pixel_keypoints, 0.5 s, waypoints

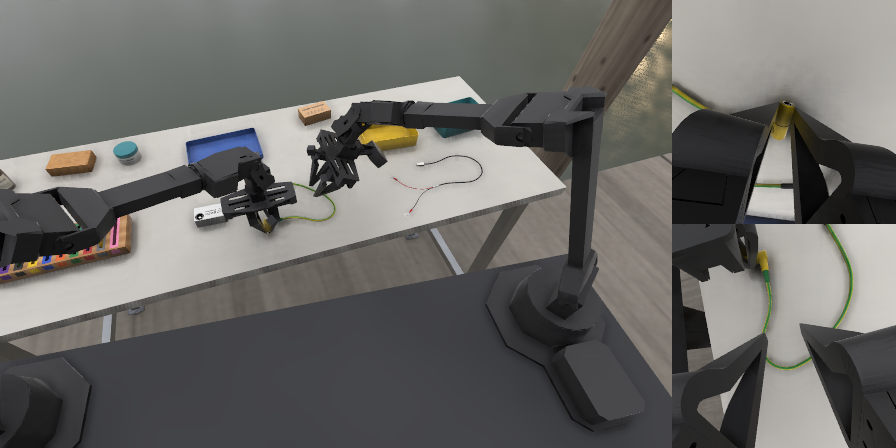R -43 -81 800, -47 63 62, -32 -77 55, 32. L -155 6 807, 2 58 81, -96 25 -15, 12. Camera 1499, 0 -61 -80

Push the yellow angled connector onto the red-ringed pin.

R505384500483457500477432500 L420448497418505495445495500
